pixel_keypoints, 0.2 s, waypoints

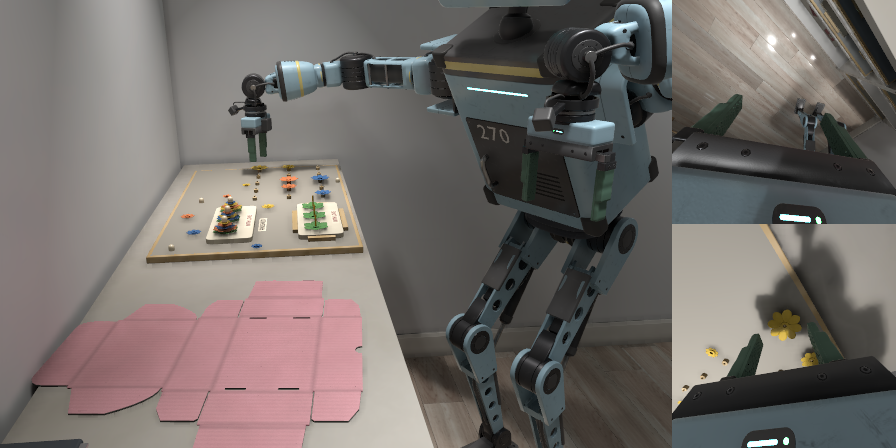R -238 -210 1893, 3 95 32, 31 -31 90, 63. L 331 -33 906, 2 94 33, -55 -26 79, 110. Base. Camera 491, -2 -94 -33

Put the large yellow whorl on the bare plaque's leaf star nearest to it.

R419343502 B500500500
